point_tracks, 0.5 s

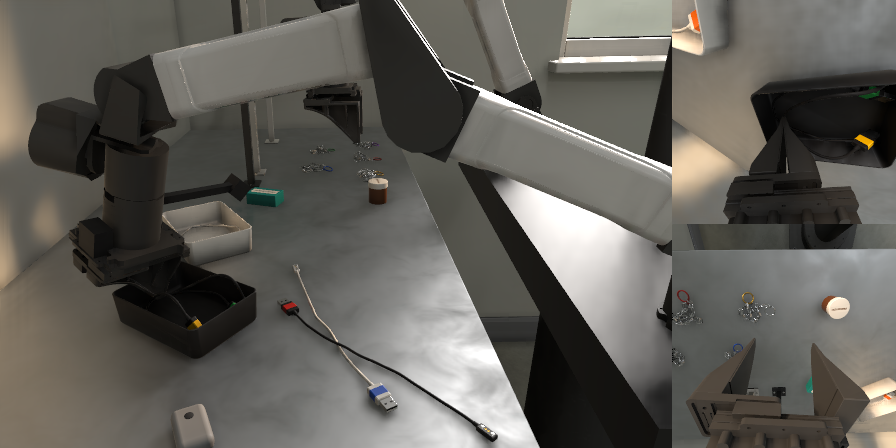R 43 -179 993, 4 93 37, -11 37 -92, 75. L -210 79 607, -25 86 45, 75 46 -47, 0. Camera 335, -2 -92 -39
0: (355.7, 67.5, 0.948)
1: (358.7, 126.7, 1.036)
2: (355.4, 136.6, 0.949)
10: (169.2, 201.0, 0.553)
11: (164.4, 293.4, 0.603)
12: (154.5, 284.6, 0.612)

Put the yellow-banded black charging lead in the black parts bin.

10: (169.4, 200.9, 0.553)
11: (170.5, 298.7, 0.597)
12: (148.7, 279.4, 0.617)
